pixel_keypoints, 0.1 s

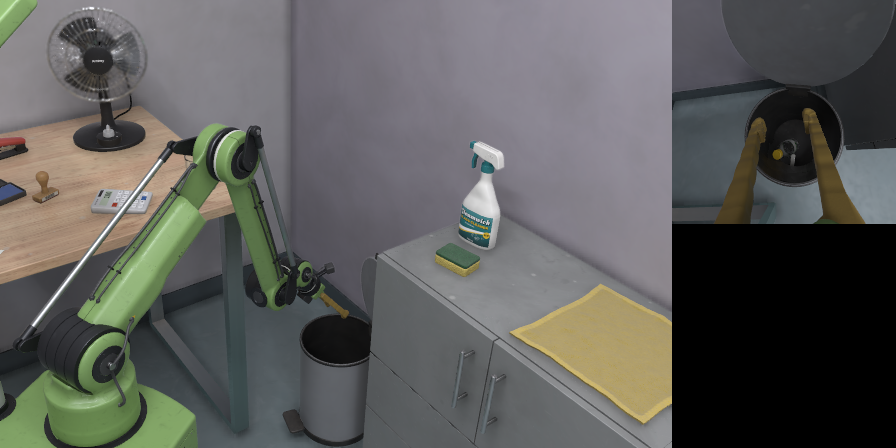R 0 251 2156, 44 47 76, 66 40 -63, 58. Camera 1796, 3 -86 -52

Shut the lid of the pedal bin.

R482585489490598494513624483
